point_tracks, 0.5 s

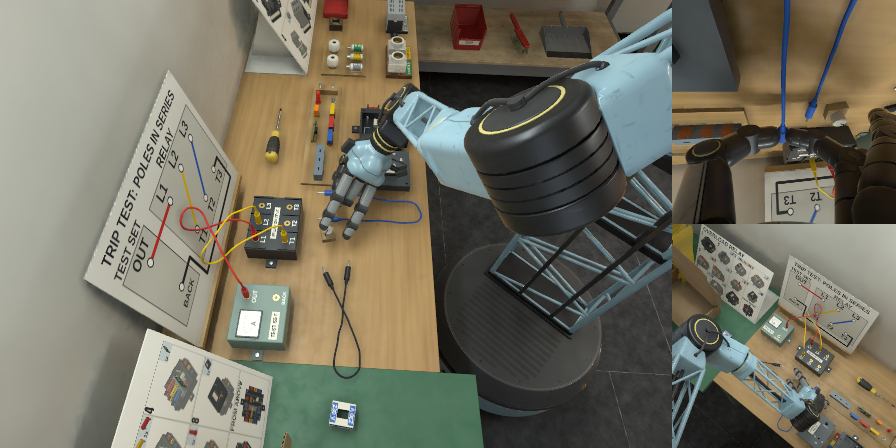R -1 -74 1020, -55 53 65, 0 77 -64, 5, tips 0 -17 158, 30 113 166, 0 12 160, -30 113 167. Camera 872, 1 -53 -85
0: (364.2, 160.6, 0.943)
1: (334.4, 188.3, 1.028)
2: (334.4, 196.0, 1.012)
3: (0.000, -0.017, 0.158)
4: (0.030, 0.113, 0.166)
5: (0.000, 0.012, 0.160)
6: (-0.030, 0.113, 0.167)

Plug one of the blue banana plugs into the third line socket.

0: (361.3, 116.2, 0.822)
1: (329.1, 147.4, 0.915)
2: (326.2, 153.2, 0.902)
3: (0.000, -0.009, 0.153)
4: (0.030, 0.107, 0.171)
5: (0.000, -0.002, 0.153)
6: (-0.030, 0.114, 0.166)
